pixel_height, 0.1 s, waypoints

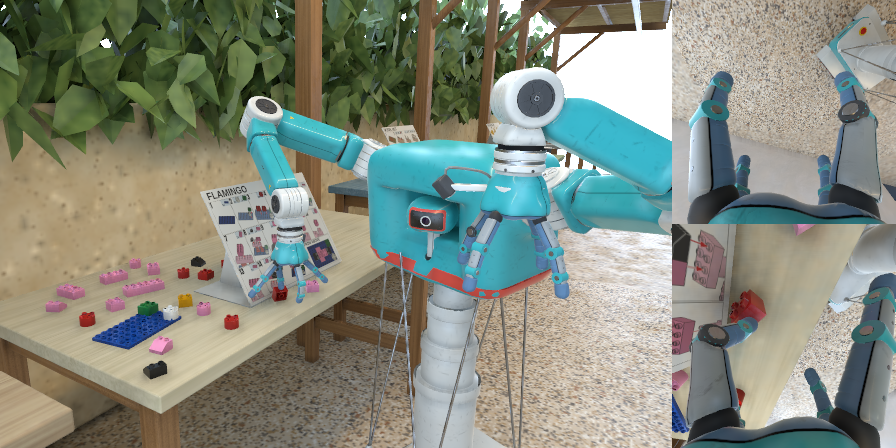R -103 439 1115, -1 100 1, 53 1 -85, 77, tips 0 -45 123, 96 0 109, 0 45 123, -96 0 109. L 222 208 607, 0 100 0, -58 0 82, 126, tips 0 73 123, 73 0 123, 0 -73 123, -73 0 123. Base. Camera 482, 0 24 97, 100 -1 0

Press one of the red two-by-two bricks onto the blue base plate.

R289292040499500499499t500500499i500500500m500500500r500500500 L507271274500500500500 B500500500
